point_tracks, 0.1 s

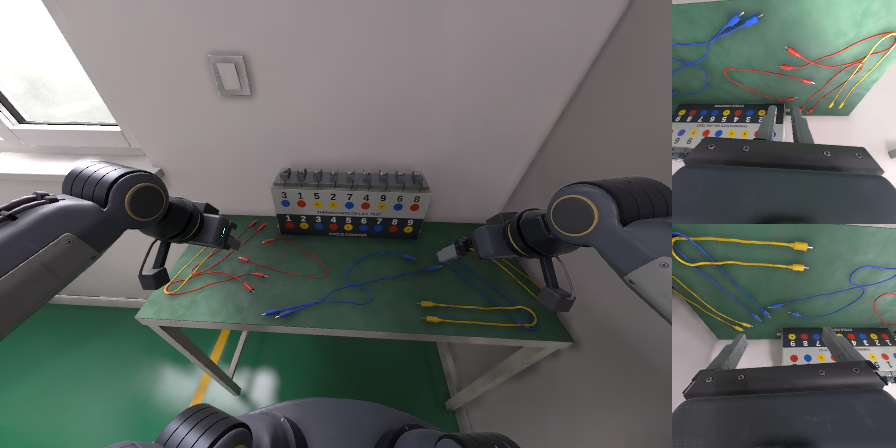R 272 60 444, -4 32 95, -100 5 -6, 110. L -225 41 467, 10 33 94, -98 -13 15, 22. Base. Camera 1335, 0 -75 -66
0: (522.0, 237.2, 0.331)
1: (503.2, 251.1, 0.448)
2: (440.2, 255.2, 0.440)
10: (185.1, 223.9, 0.354)
11: (217.9, 241.4, 0.470)
12: (236.1, 244.2, 0.463)
base: (0.000, 0.000, 0.000)

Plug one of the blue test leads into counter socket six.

0: (520.4, 236.5, 0.333)
1: (502.6, 251.2, 0.450)
2: (439.6, 254.9, 0.443)
10: (186.2, 223.5, 0.355)
11: (218.6, 241.1, 0.471)
12: (236.9, 243.9, 0.465)
